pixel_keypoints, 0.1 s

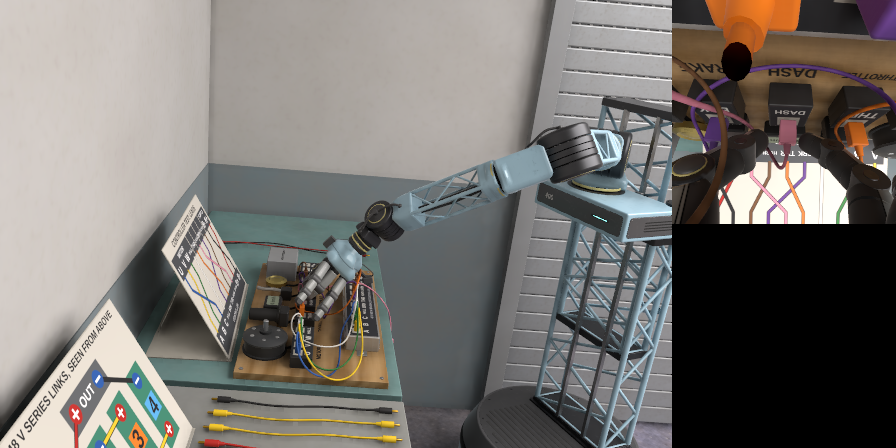R -78 173 1686, -73 65 19, 2 31 -95, 31, tips 0 -29 176, 30 124 157, 0 26 178, -30 124 157. Base. Camera 1612, 8 -94 -32

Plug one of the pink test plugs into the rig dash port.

R503554500469591502469605498t500495501i500501500m500499500r500501499 B500500500
